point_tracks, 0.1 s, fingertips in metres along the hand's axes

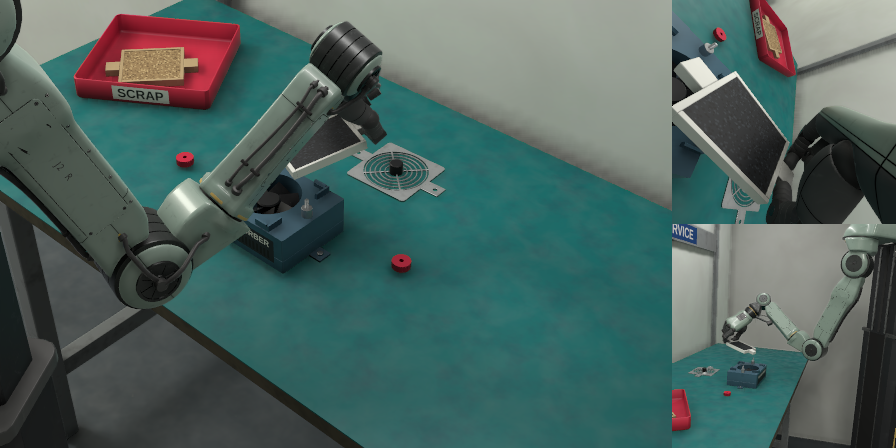R 47 -141 1503, 45 51 73, -43 -59 68, 6, tips 22 38 129, 24 73 131, 8 54 75, -14 52 67. Base. Camera 992, 1 -78 -63
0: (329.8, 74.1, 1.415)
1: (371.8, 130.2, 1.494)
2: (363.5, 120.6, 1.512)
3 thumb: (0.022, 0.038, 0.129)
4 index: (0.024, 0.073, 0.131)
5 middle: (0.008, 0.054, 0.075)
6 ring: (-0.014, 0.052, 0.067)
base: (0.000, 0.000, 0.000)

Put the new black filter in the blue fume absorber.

0: (307.9, 75.5, 1.418)
1: (346.6, 127.1, 1.506)
2: (338.7, 120.4, 1.518)
3 thumb: (0.025, 0.057, 0.119)
4 index: (0.028, 0.054, 0.119)
